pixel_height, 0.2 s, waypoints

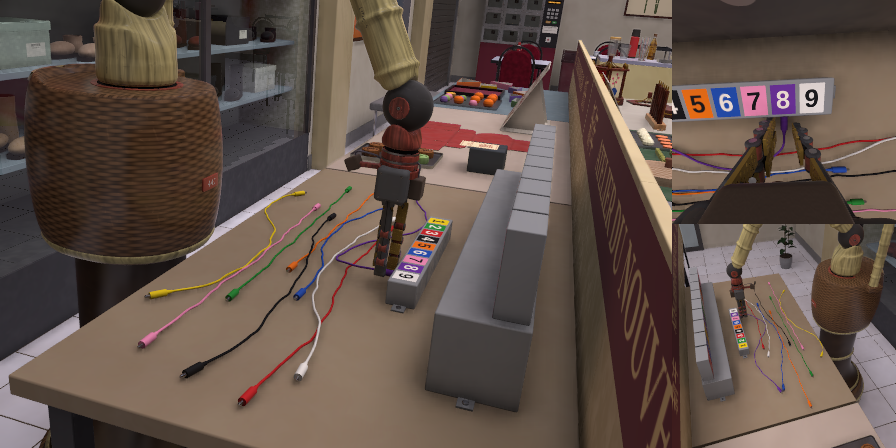R 114 439 1047, -5 100 2, -33 0 -94, 26. Base. Camera 486, 2 34 94, 100 -7 0

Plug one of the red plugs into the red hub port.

R381245074501497500500 B500500500
